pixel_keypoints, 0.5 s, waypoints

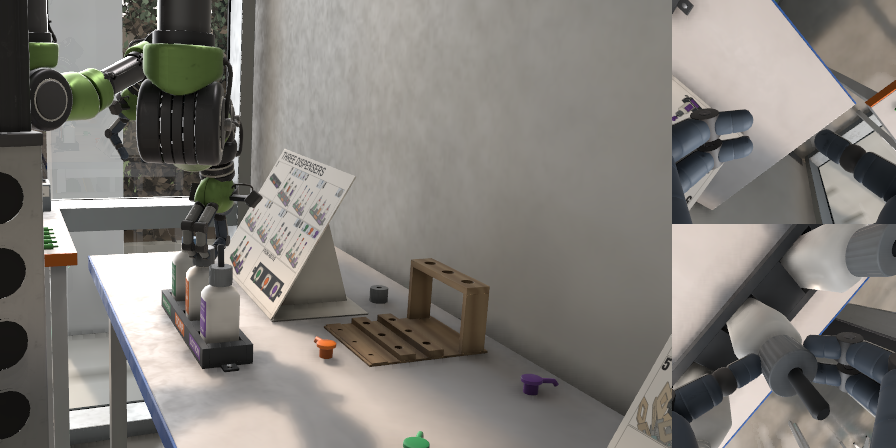R -222 63 1309, -15 97 -19, -24 -22 -95, 30, tips 0 -24 128, 12 22 130, -12 24 130. L -416 -131 1625, -5 98 20, -90 -13 41, 45, tips 0 32 130, 12 -31 131, -12 -31 131. Base. Camera 464, 5 -98 -20

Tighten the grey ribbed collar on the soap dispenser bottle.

R396461471376561486357548517t500511495i500490496m500490496 L301319500290403499312407501t500500500i500500499m500500499 B500500500
